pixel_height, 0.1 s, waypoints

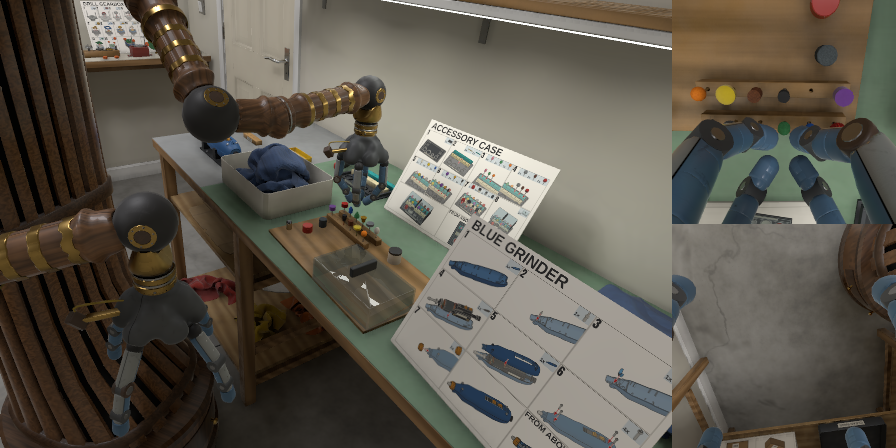R -232 607 540, 0 100 0, 34 0 94, 195, tips 0 -110 179, 109 0 179, 0 109 179, -109 0 179. L 102 564 1133, 0 100 -5, -98 1 21, 22, tips 0 21 179, 21 0 179, 0 -20 179, -21 0 179. Base. Camera 663, 4 50 87, 100 -7 0

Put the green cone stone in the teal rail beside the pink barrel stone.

R168369057500500500500 L357203084499500500501t500500500i500500500m500500500r500500500 B500500499
